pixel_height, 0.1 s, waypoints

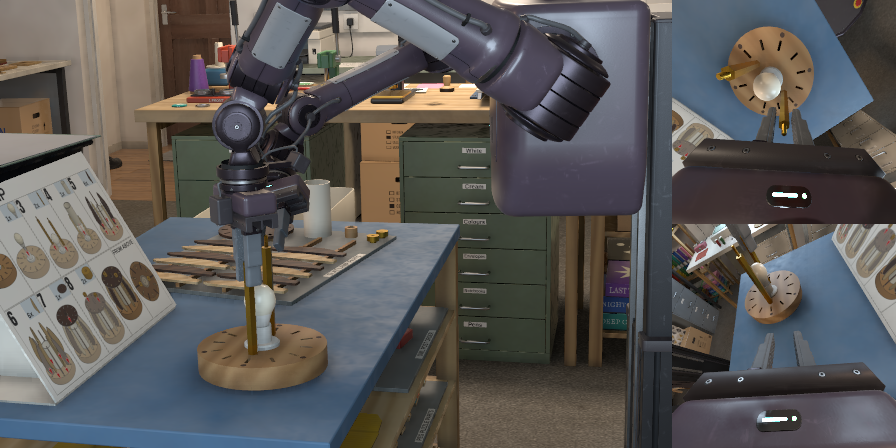R -124 453 1725, -8 57 -82, -92 28 28, 27. L -134 424 1464, 0 100 0, 47 0 -88, 22. Base. Camera 574, -1 24 97, 100 4 0

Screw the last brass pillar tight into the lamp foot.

R267244122501500499500 L248273150500427500500 B500501500
